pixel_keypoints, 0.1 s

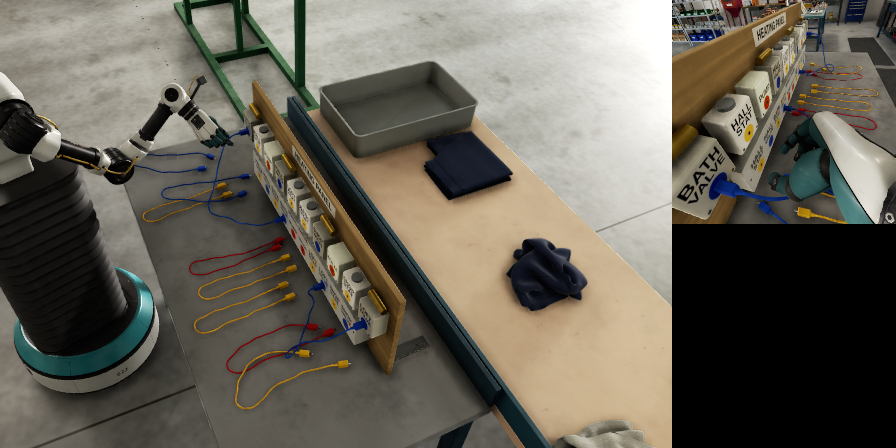R -357 -281 2035, 56 36 75, 40 67 -62, 16, tips 15 25 125, 15 69 126, 7 44 73, -10 41 65, -21 40 59. Base. Camera 1506, 4 -69 -72

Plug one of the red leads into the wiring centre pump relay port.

R371367489396390488399396491t500500500i500500500m500500501r500499500l500499501 B500500500
